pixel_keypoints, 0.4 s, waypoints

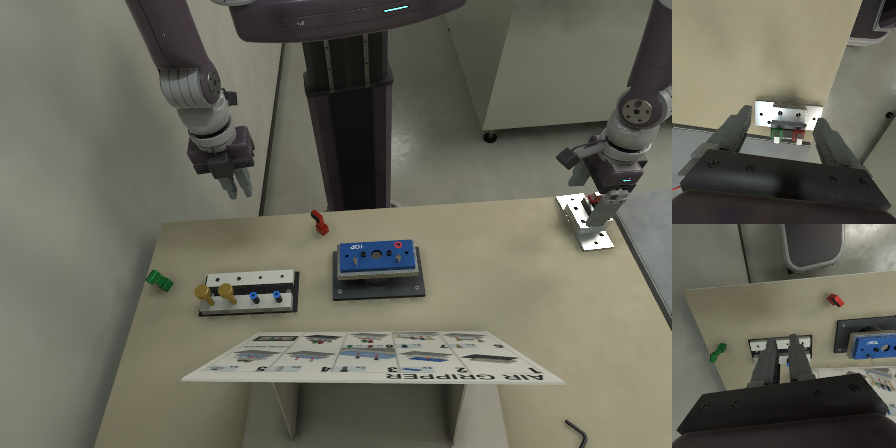R -175 -65 722, 10 57 81, 99 -14 -2, 17. L 471 -45 742, 10 58 80, 2 -81 59, 87. Base. Camera 719, -10 -58 -81

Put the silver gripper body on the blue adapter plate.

R381373500394448500414444500 L796383512752422510778486511 B500500500
